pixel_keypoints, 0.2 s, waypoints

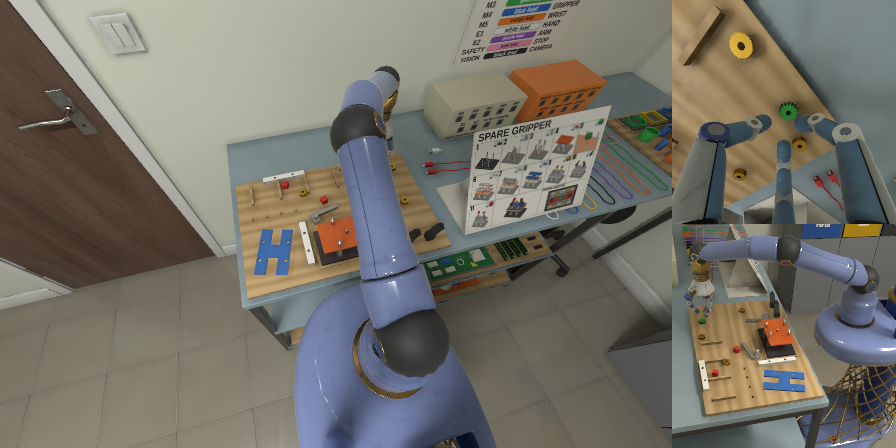R 127 -225 922, 0 55 83, 82 -48 31, 29, tips 0 -25 145, 19 11 145, -18 11 145. Base. Head -15 57. Camera 728, 0 -54 -84

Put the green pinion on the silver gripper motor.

R541351506530401505544391508t500499501i504503501m496503501 B500500500
